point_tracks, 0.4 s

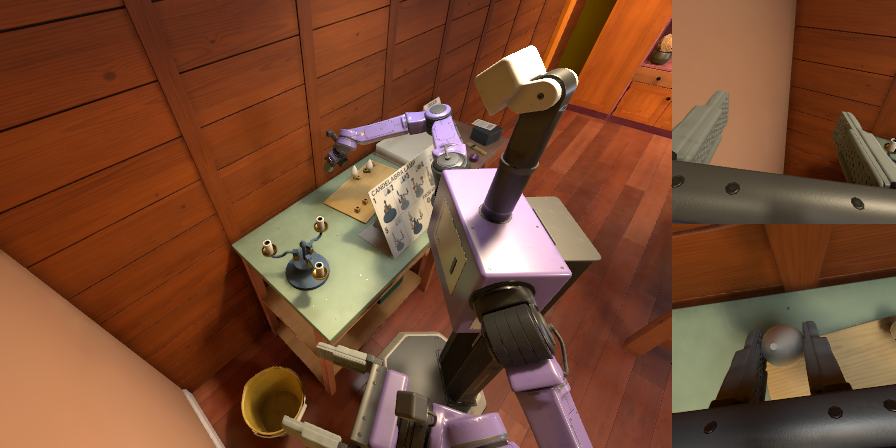R -28 -254 1383, -36 34 87, 68 -55 49, 34. L -34 219 422, -93 -18 32, 36 -59 72, 94. Base. Camera 1001, -4 -69 -72
0: (338.5, 151.3, 1.279)
1: (324.4, 168.6, 1.370)
2: (332.8, 163.0, 1.397)
10: (397.7, 418.6, 0.384)
11: (325.7, 348.1, 0.463)
12: (290.0, 430.0, 0.381)
base: (0.000, 0.000, 0.000)

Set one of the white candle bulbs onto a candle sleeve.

0: (324.4, 160.0, 1.205)
1: (309.8, 179.7, 1.288)
2: (316.6, 173.2, 1.317)
10: (397.8, 418.9, 0.384)
11: (325.8, 348.2, 0.463)
12: (290.0, 430.2, 0.381)
